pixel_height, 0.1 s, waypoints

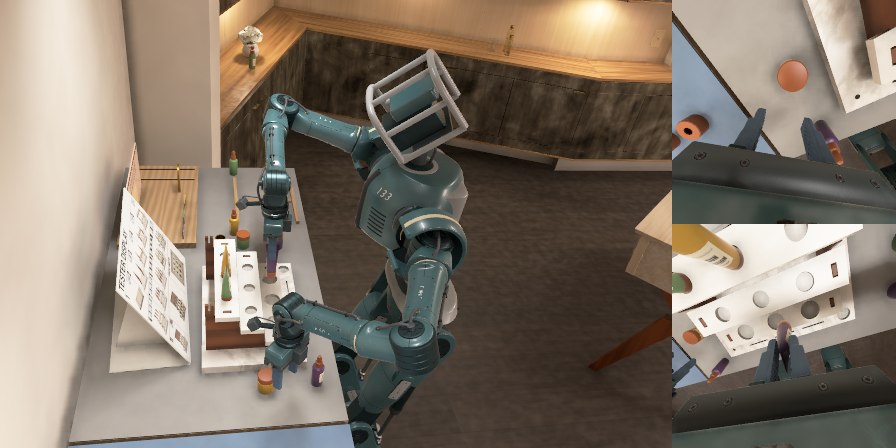R -66 1010 1275, 0 100 -4, -4 4 100, 16. L -4 1125 966, 0 100 0, 53 0 85, 50. Base. Camera 1188, 6 58 82, 99 -10 0

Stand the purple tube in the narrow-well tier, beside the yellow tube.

R266248187499519501484 L284374063500500500500 B501499500
